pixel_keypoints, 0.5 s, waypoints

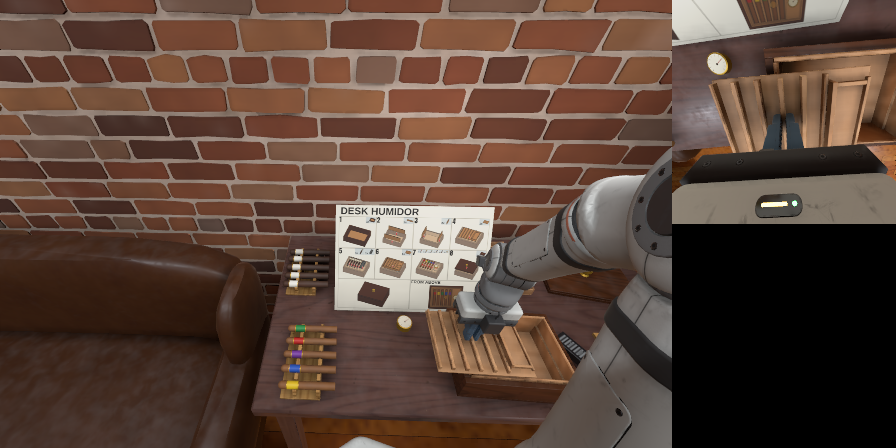R 301 245 630, -1 77 63, 100 4 -4, 6. Base. Camera 707, 0 -77 -64

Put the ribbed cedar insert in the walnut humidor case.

R691603533664651529673652529
